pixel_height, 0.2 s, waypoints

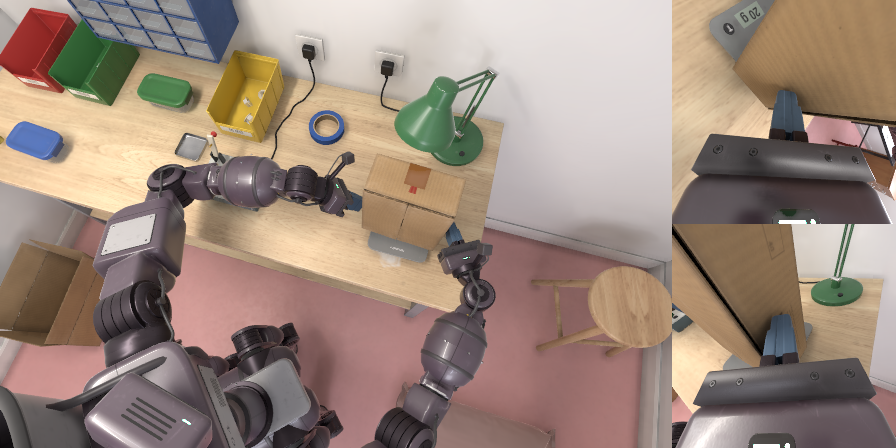R 234 934 298, -25 6 97, 97 4 25, 0. L 7 944 375, 77 64 -5, 30 -43 -85, 0. Camera 1090, -5 95 32, 100 5 0

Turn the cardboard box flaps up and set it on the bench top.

R448226161500499500500 L358202151501501500500
